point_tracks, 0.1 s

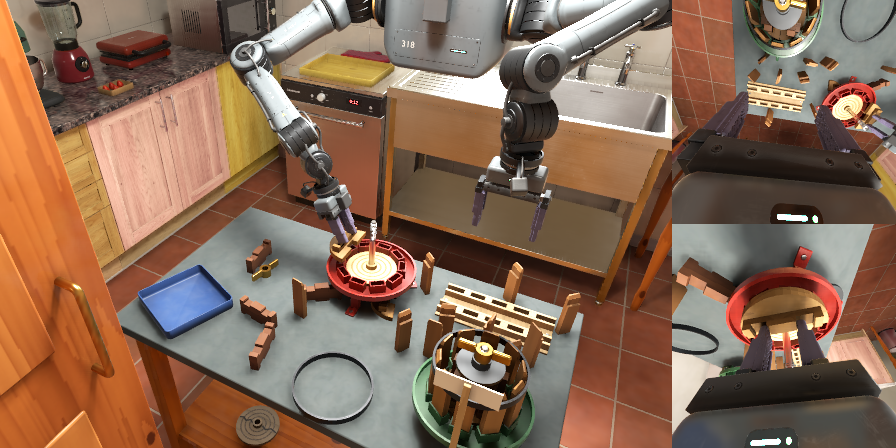R 28 26 1323, 37 86 36, 49 -51 71, 37. L 314 1 929, 0 82 58, -88 -27 39, 94. Base. Camera 1731, 0 -82 -58
0: (328.5, 193.1, 1.280)
1: (340.2, 238.6, 1.303)
2: (350.5, 227.4, 1.343)
10: (517.5, 166.8, 0.860)
11: (473.9, 215.6, 0.951)
12: (536.0, 232.3, 0.907)
base: (0.000, 0.000, 0.000)

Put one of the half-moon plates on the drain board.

0: (342.1, 198.9, 1.260)
1: (354.7, 243.9, 1.287)
2: (362.9, 234.3, 1.320)
10: (517.7, 166.9, 0.860)
11: (474.0, 215.7, 0.951)
12: (536.1, 232.4, 0.907)
